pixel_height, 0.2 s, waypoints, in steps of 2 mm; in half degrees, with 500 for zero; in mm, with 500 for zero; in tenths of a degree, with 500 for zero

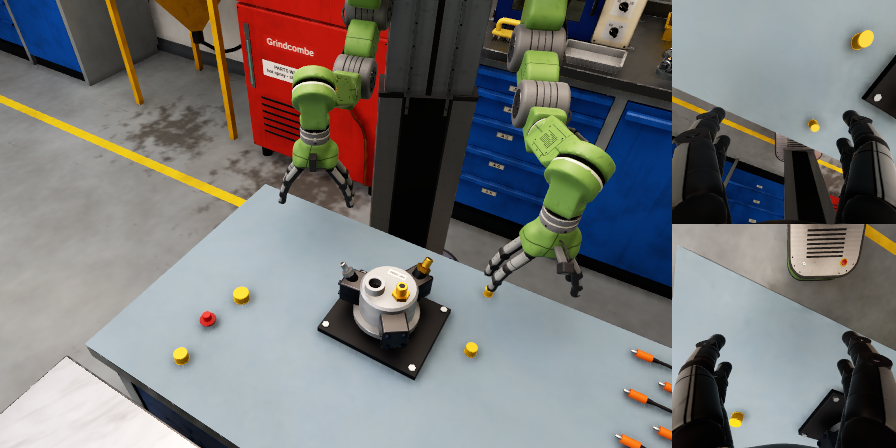R -38 698 834, 0 100 0, 100 0 -8, 126, tips 18 -74 147, 18 74 147, -18 74 147, -18 -74 147. L 366 697 591, 0 100 0, -100 0 8, 126, tips 18 74 147, 18 -74 147, -18 -74 147, -18 74 147. Base. Camera 1684, 0 69 73, 100 -1 0

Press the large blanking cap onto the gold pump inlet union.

R316194493500500500500 L531279494500500500500 B542487518
